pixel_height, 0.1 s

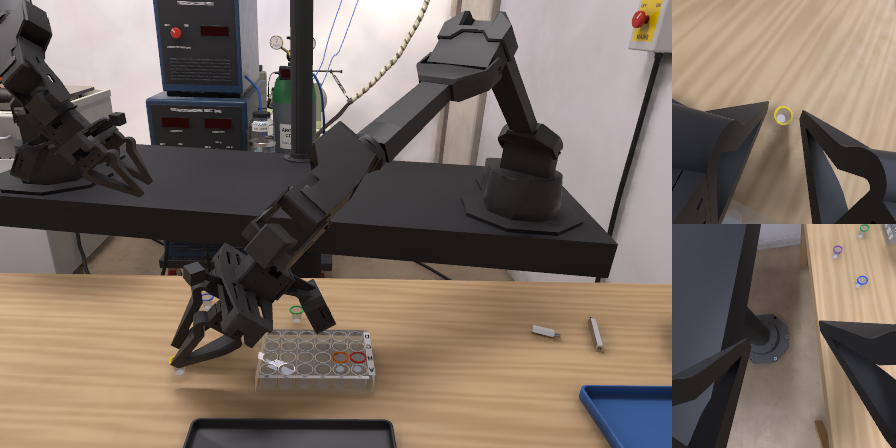R -290 242 683, 63 77 6, 17 -6 -98, 66. L -154 334 417, -63 75 -19, -29 0 96, 31. Camera 364, 1 40 92, 100 -3 0

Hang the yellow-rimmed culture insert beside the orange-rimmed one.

R138184122500500500500 L184352025500500500500
